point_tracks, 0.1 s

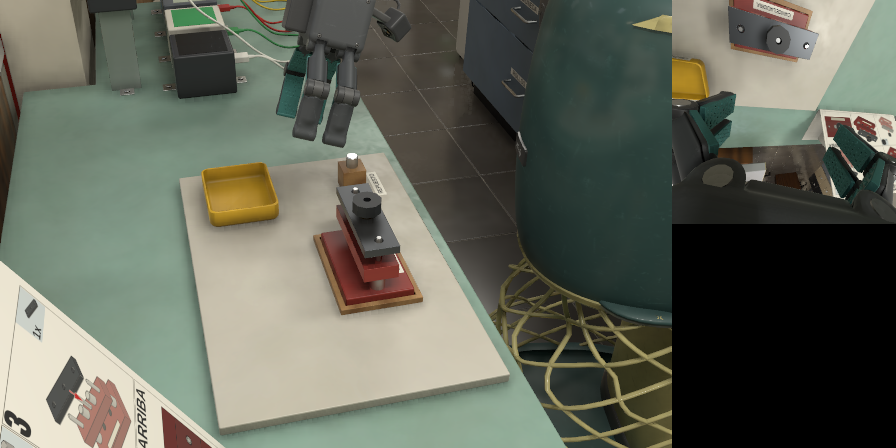R -30 -98 840, -25 94 25, 20 30 -93, 112. Camera 623, 0 -81 -58
0: (335.1, 12.6, 0.810)
1: (296.7, 117.4, 0.902)
2: (317.6, 141.8, 0.778)

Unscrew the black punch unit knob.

0: (342.1, 17.7, 0.808)
1: (332.3, 121.5, 0.910)
2: (305.2, 147.0, 0.787)
